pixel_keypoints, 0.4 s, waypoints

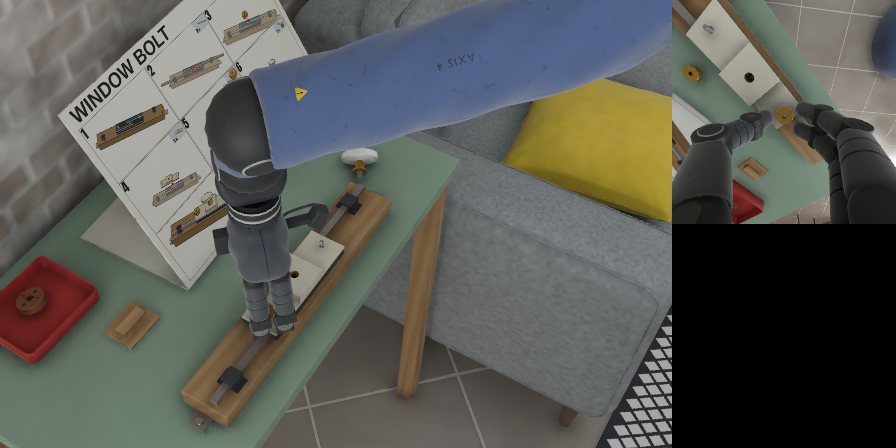R -90 99 1103, 0 64 77, 27 74 -62, 28, tips 0 -26 176, 15 25 178, -15 24 178. Base. Camera 992, 0 -64 -77

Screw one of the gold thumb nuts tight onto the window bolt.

R421528499411605492443626507t500500500i500500500m500500500 B500500500
